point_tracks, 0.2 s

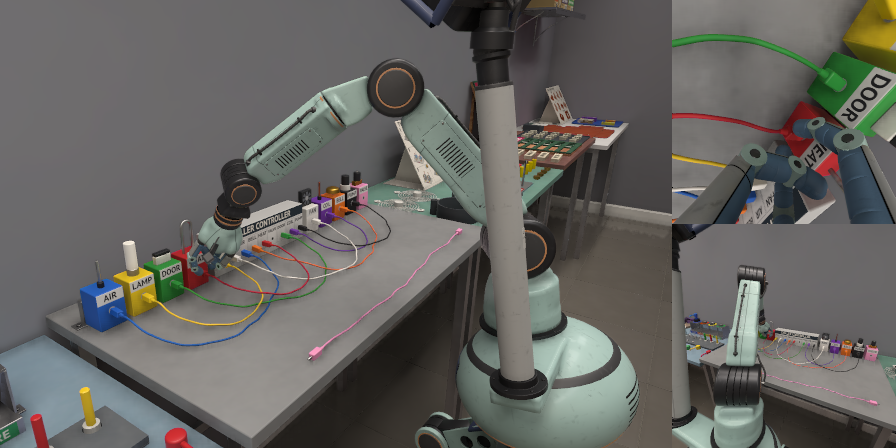R -287 104 1118, -39 74 55, -72 -62 31, 29, tips 0 28 102, 17 9 147, -17 9 146. Base. Camera 1354, 1 -94 -34
0: (222.3, 230.2, 1.052)
1: (215.1, 275.9, 1.111)
2: (201.2, 262.0, 1.126)
3: (0.000, 0.028, 0.102)
4: (0.017, 0.009, 0.147)
5: (-0.017, 0.009, 0.146)
base: (0.000, 0.000, 0.000)

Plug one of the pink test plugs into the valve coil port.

0: (235.2, 219.6, 1.051)
1: (228.1, 265.5, 1.111)
2: (215.1, 251.3, 1.128)
5: (-0.018, 0.008, 0.146)
